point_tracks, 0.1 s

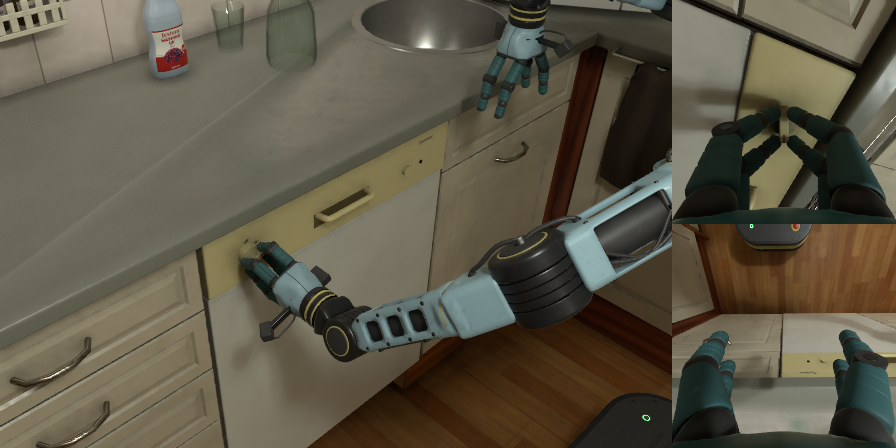R 314 -228 1246, 0 80 60, -73 41 -55, 112, tips 19 -66 131, 19 66 131, -19 66 131, -19 -66 131. L -126 59 1131, -69 -44 58, -23 -62 -75, 5, tips 19 10 130, 19 -11 131, -19 -10 131, -19 11 131. Camera 1524, 1 -80 -60
0: (523.6, 29.2, 1.174)
1: (533.6, 83.3, 1.282)
2: (489.9, 106.4, 1.210)
3: (0.019, -0.066, 0.131)
4: (0.019, 0.066, 0.131)
5: (-0.019, 0.066, 0.131)
6: (-0.019, -0.066, 0.131)
10: (306.3, 297.1, 1.062)
11: (254.3, 255.0, 1.122)
12: (259.2, 264.0, 1.141)
13: (0.019, 0.010, 0.130)
14: (0.019, -0.011, 0.131)
15: (-0.019, -0.010, 0.131)
16: (-0.019, 0.011, 0.131)

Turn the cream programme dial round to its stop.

0: (523.8, 29.1, 1.173)
1: (533.7, 83.3, 1.282)
2: (490.0, 106.3, 1.209)
10: (306.6, 297.1, 1.061)
11: (258.2, 254.5, 1.127)
12: (256.0, 265.2, 1.135)
13: (0.019, -0.002, 0.125)
14: (0.019, 0.008, 0.121)
15: (-0.019, 0.009, 0.121)
16: (-0.019, -0.007, 0.122)
